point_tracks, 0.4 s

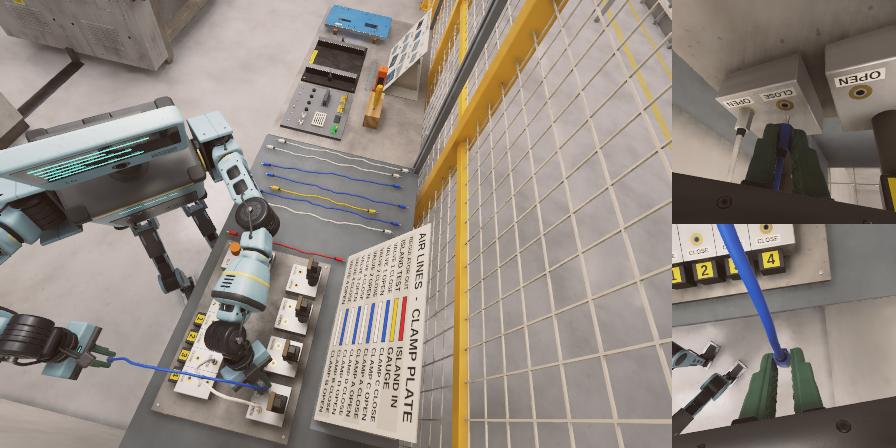R -559 329 788, 16 55 82, -13 84 -53, 14. L -191 427 852, 30 80 52, 73 -54 42, 15. Base. Camera 1062, 11 -51 -85
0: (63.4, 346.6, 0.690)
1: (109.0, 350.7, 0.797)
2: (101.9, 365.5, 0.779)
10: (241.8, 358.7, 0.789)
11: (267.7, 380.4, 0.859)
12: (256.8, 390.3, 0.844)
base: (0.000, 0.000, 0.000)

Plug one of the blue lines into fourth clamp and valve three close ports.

0: (63.5, 346.5, 0.690)
1: (107.6, 353.6, 0.794)
2: (103.5, 362.3, 0.783)
10: (240.8, 359.8, 0.793)
11: (264.4, 383.4, 0.859)
12: (258.1, 389.1, 0.851)
